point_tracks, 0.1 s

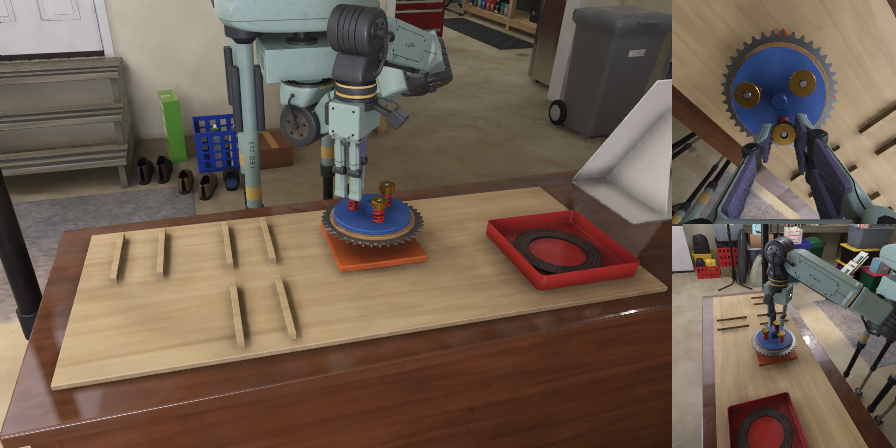R 29 -67 914, -1 87 50, -47 44 -77, 26. Base. Camera 520, 1 -87 -50
0: (354.4, 113.2, 0.855)
1: (358.4, 177.7, 0.932)
2: (346.3, 188.0, 0.897)
base: (0.000, 0.000, 0.000)

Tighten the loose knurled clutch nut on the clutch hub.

0: (354.4, 113.1, 0.855)
1: (357.2, 178.6, 0.928)
2: (347.6, 186.8, 0.901)
